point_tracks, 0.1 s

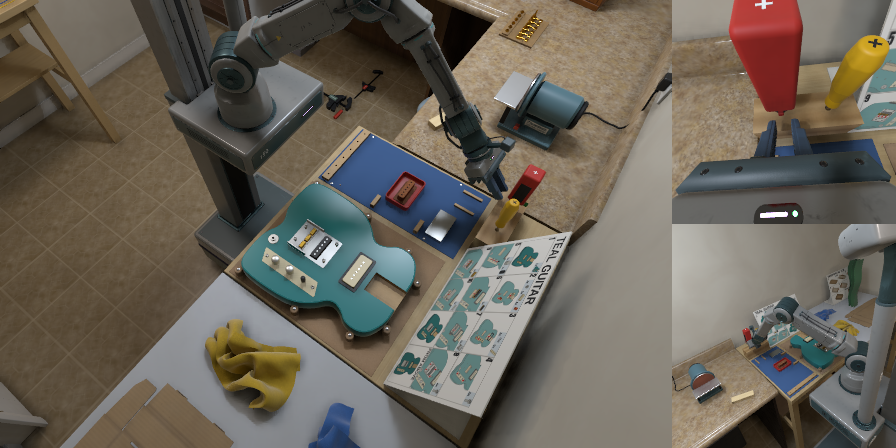R 425 -85 1064, 56 71 42, -59 70 -40, 20. Base. Camera 988, 1 -49 -87
0: (480.1, 153.8, 1.014)
1: (502.6, 185.1, 1.073)
2: (495.8, 195.5, 1.056)
base: (0.000, 0.000, 0.000)

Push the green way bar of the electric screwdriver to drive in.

0: (483.4, 155.8, 1.014)
1: (506.1, 186.9, 1.071)
2: (499.4, 197.2, 1.056)
